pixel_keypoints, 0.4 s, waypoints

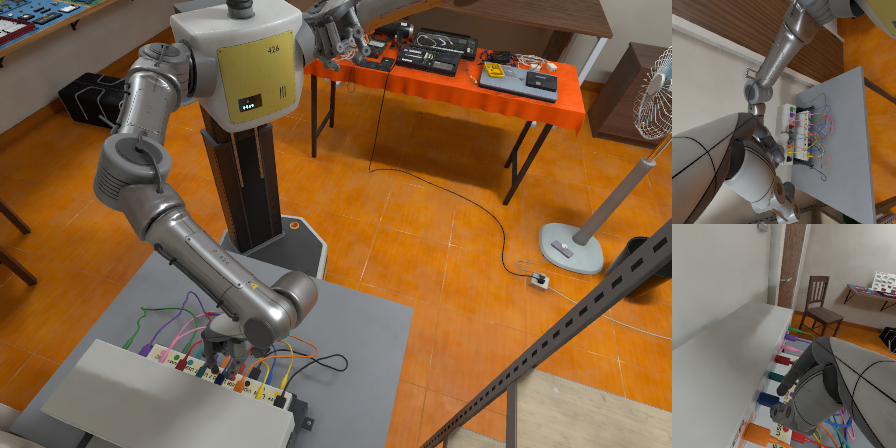R -220 280 715, -19 89 42, -93 -30 21, 5, tips 16 35 134, 18 64 136, 7 49 68, -11 46 60. L 22 -314 741, 27 87 40, 87 -40 29, 16, tips 16 -28 122, 17 -74 123, 7 -47 80, -11 -44 71. Base. Camera 923, 4 -65 -76

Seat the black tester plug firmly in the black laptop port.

R411609495412689495398679497t500496500i499507500m500499509r500498509 L494163500519259502501267499t500500500i500501500m500500500r500500499 B500500500
